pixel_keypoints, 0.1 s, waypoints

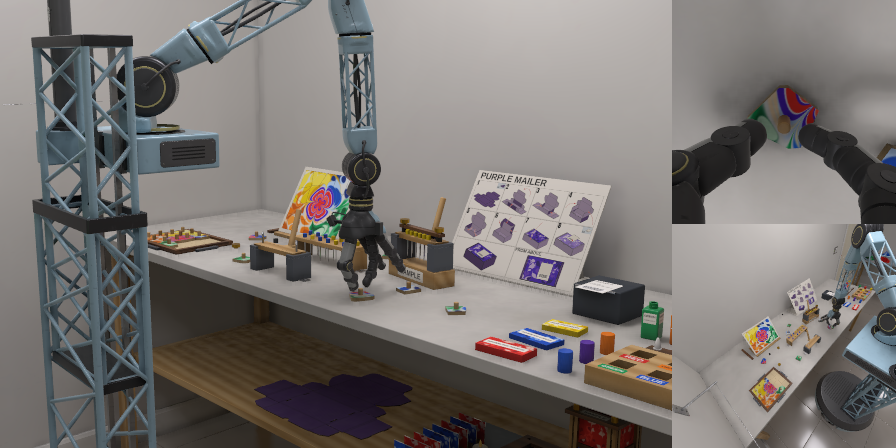R 61 137 2106, 0 98 19, 66 -15 73, 25, tips 0 -26 176, 30 121 161, 0 22 178, -30 125 157. Camera 583, 0 -98 -19

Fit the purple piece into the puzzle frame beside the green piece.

R524517501519590503528586499t500506500i500504496m500494500r500500501
